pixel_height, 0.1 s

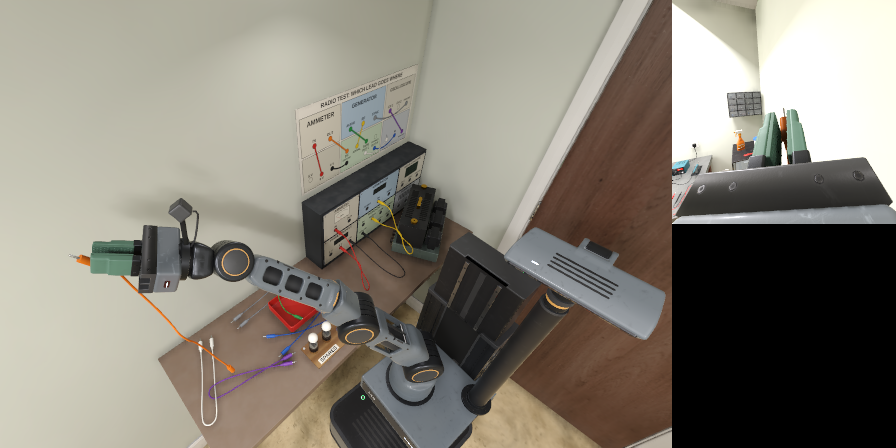R -344 368 320, -84 -42 -34, -31 -14 94, 11. Base. Camera 1039, 1 68 73, 100 -1 0

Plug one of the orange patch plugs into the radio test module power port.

R100257671500500500489 B500500500
